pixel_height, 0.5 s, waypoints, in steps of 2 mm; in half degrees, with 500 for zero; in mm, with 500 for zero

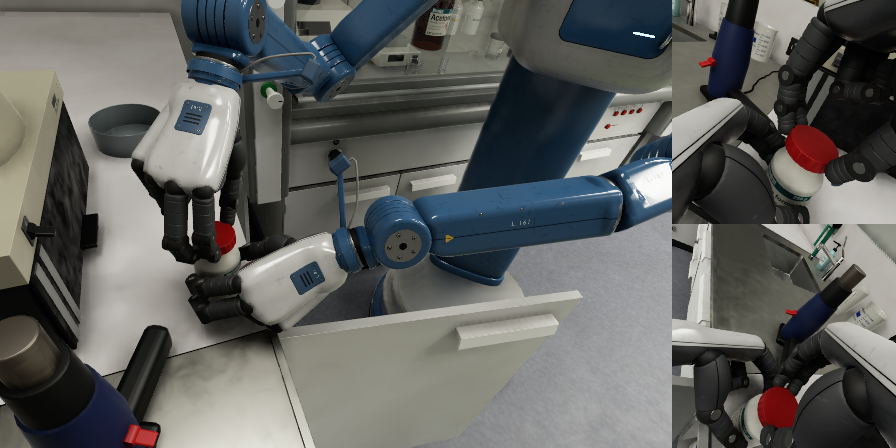R -127 390 390, -1 100 0, -22 -1 -98, 49, tips 22 30 176, 34 99 178, 9 102 178, -15 61 79, -31 59 72. L -128 470 387, -72 55 43, 51 0 86, 57, tips 22 -26 176, 34 -104 178, 9 -104 178, -15 -61 79, -31 -59 72. Camera 1411, 7 67 74, 99 -11 0

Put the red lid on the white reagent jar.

R215235508500501500485t503534491i498483496m500484495r500500500l501500500 L219271470499500499486t503460490i498520496m499521494r500499500l501501501
